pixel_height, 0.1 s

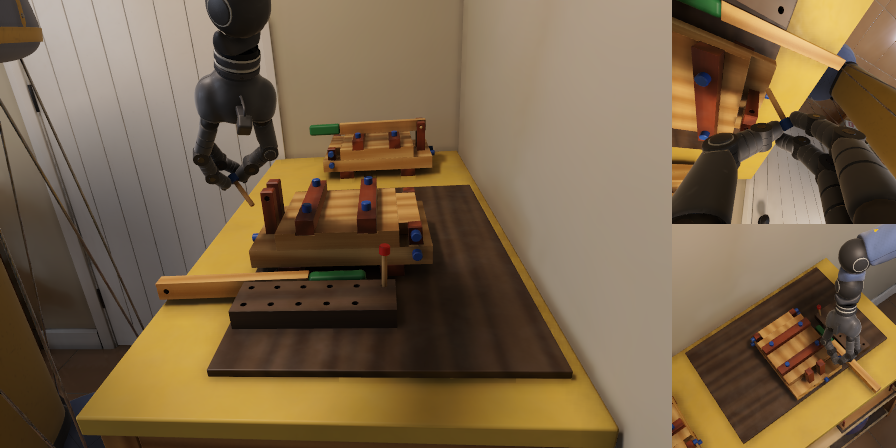R -179 201 696, -25 89 38, -95 -15 -27, 0, tips 0 -12 175, 15 16 179, -15 -1 173. Base. Camera 394, -3 40 92, 100 8 0

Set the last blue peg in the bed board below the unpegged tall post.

R222164191484482478500t500517491i500477491m500495497 B500500500
